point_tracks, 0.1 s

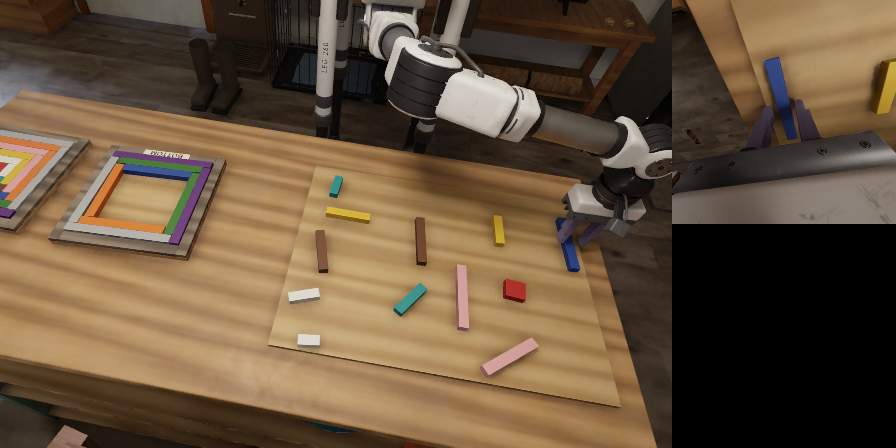R 463 26 778, -6 60 80, -99 -15 4, 30. Base. Camera 641, 6 -61 -79
0: (609.4, 195.8, 0.683)
1: (585.3, 238.1, 0.777)
2: (559.1, 234.2, 0.779)
base: (0.000, 0.000, 0.000)

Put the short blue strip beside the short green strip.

0: (607.2, 198.0, 0.688)
1: (583.6, 239.8, 0.782)
2: (557.5, 236.0, 0.784)
